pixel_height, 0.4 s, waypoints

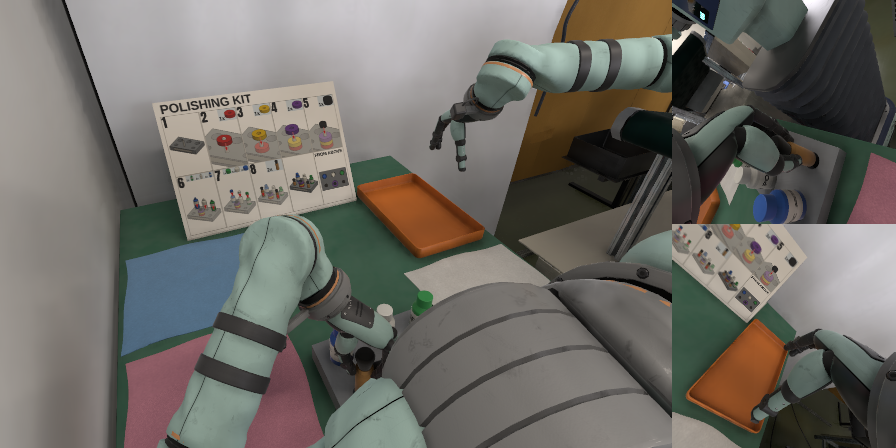R 215 322 683, 0 100 0, -30 0 95, 81, tips 13 -10 103, 18 89 104, 3 90 105. L 39 439 297, 0 100 0, -99 0 11, 17, tips 13 -22 104, 17 -51 105, 4 -52 105. Base. Camera 532, 0 58 82, 100 0 0

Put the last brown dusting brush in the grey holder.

R447154210500500500500 L365368092500500500485t501488497i499507498m501506498
